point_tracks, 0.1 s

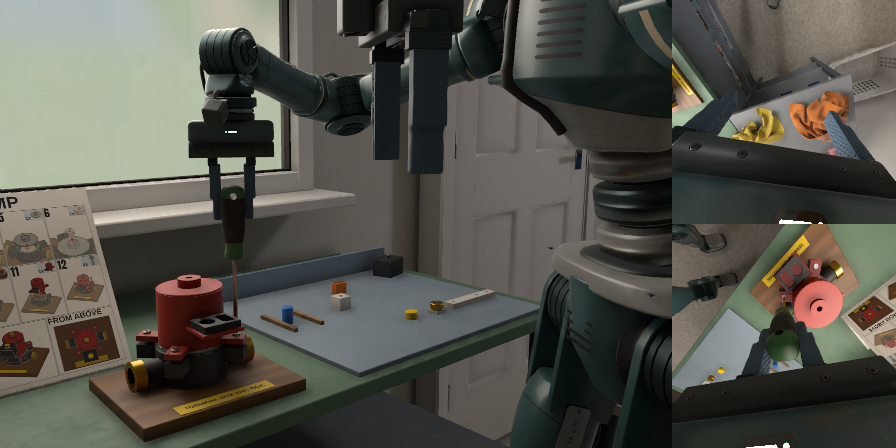R -140 -19 904, 0 99 17, -99 3 -16, 31. L 47 -53 464, 0 99 17, 13 17 -98, 110. Base. Camera 393, 0 -99 -17
0: (229.7, 120.1, 0.884)
1: (251.1, 208.8, 0.908)
2: (213.3, 209.7, 0.900)
10: (405.0, -32.4, 0.444)
11: (426.6, 154.2, 0.401)
12: (383.8, 143.0, 0.528)
base: (0.000, 0.000, 0.000)

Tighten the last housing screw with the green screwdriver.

0: (227.6, 120.1, 0.885)
1: (243.4, 207.7, 0.918)
2: (216.7, 210.7, 0.892)
10: (405.0, -32.2, 0.444)
11: (426.5, 154.3, 0.401)
12: (383.8, 143.1, 0.528)
